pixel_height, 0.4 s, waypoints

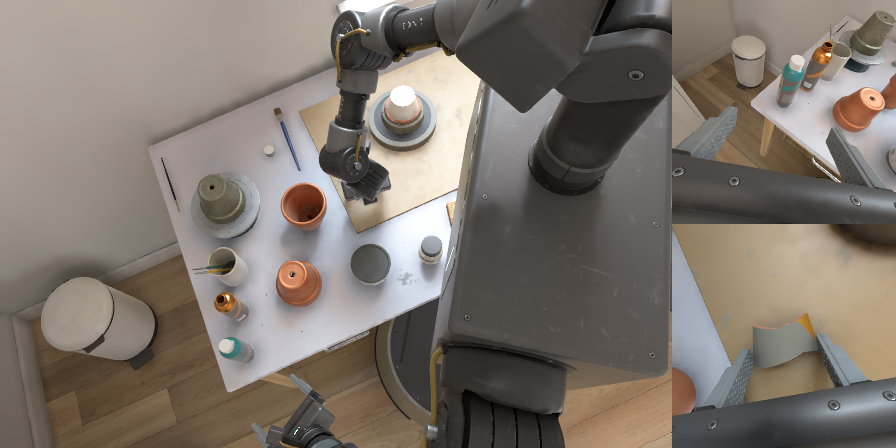R -60 1188 538, -8 95 30, 97 0 24, 71. L -224 999 19, -62 61 49, 62 0 79, 100. Base. Camera 1212, -10 93 35, 99 11 0

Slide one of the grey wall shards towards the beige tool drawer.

R364189023500500500523 L276404213 B500500500
